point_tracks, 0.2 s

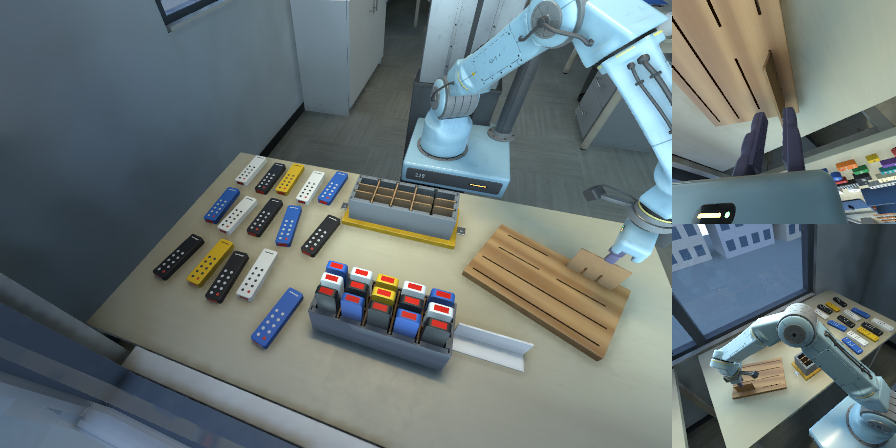R 554 51 600, 5 65 75, 70 -56 44, 19. Base. Camera 624, -5 -66 -75
0: (661.5, 206.9, 0.509)
1: (612.4, 255.0, 0.591)
2: (618.2, 243.2, 0.608)
base: (0.000, 0.000, 0.000)

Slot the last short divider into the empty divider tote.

0: (660.6, 207.7, 0.511)
1: (611.8, 255.6, 0.593)
2: (617.5, 243.8, 0.610)
